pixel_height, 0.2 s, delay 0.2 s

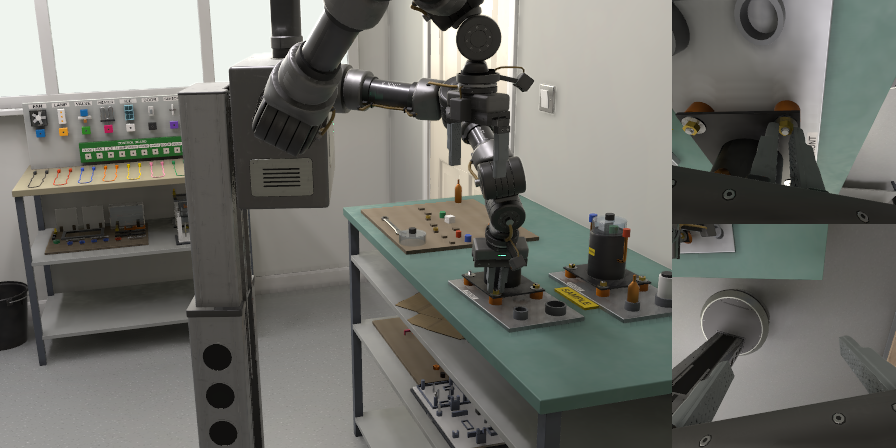R 229 274 1291, 0 100 0, 47 0 -88, 110. L 333 617 1609, 0 94 35, -100 0 1, 13. Base. Camera 666, -1 28 96, 100 3 0

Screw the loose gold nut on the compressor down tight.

R475163392 L495285049500531500487 B500500500
